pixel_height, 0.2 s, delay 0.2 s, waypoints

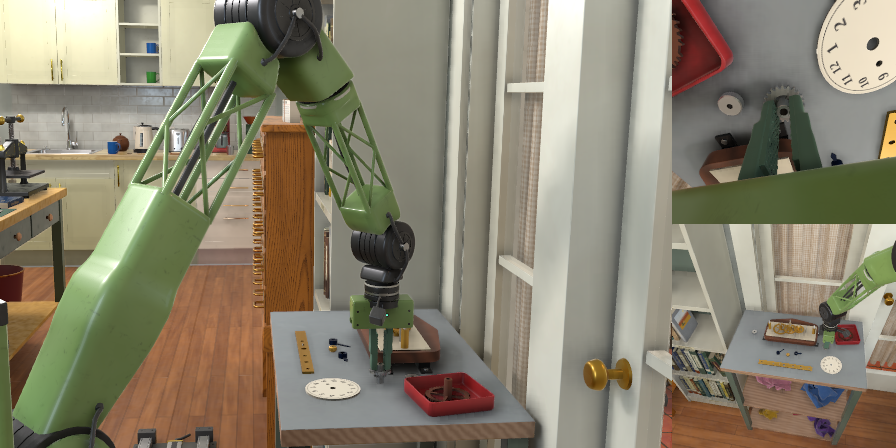R 88 502 1364, 0 100 0, -99 0 -11, 13. Base. Camera 526, 0 16 99, 100 -1 0

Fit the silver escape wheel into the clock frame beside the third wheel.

R379367029500500500494 B500500500
